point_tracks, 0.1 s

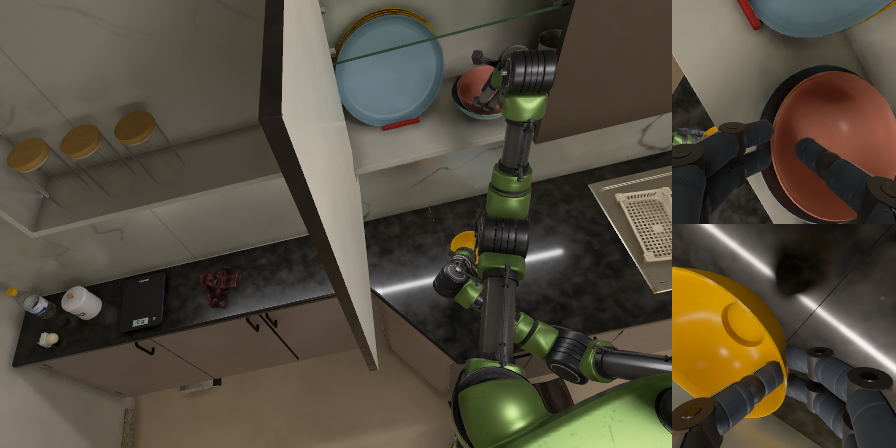R 396 124 1433, 20 13 97, -58 82 1, 0, tips 0 -8 144, 12 6 146, -12 5 146. L 340 -297 1027, -14 16 98, 39 -90 20, 16, tips 0 17 145, 12 -16 146, -12 -16 147. Base. Camera 1474, -18 -53 -83
0: (461.5, 260.1, 1.317)
1: (460.5, 259.3, 1.433)
2: (456.9, 264.4, 1.434)
3: (0.000, -0.008, 0.144)
4: (0.012, 0.006, 0.146)
5: (-0.012, 0.005, 0.146)
10: (510.7, 67.4, 0.909)
11: (486.0, 87.1, 1.030)
12: (480.9, 100.2, 1.023)
13: (0.000, 0.017, 0.145)
14: (0.012, -0.016, 0.146)
15: (-0.012, -0.016, 0.147)
base: (0.000, 0.000, 0.000)

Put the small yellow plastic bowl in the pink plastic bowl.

0: (461.6, 260.0, 1.314)
1: (460.6, 259.2, 1.431)
2: (456.9, 264.3, 1.431)
3: (0.000, 0.010, 0.134)
4: (0.012, -0.009, 0.139)
5: (-0.012, -0.010, 0.138)
10: (510.8, 67.4, 0.909)
11: (486.1, 87.1, 1.030)
12: (481.0, 100.3, 1.023)
13: (0.000, 0.018, 0.145)
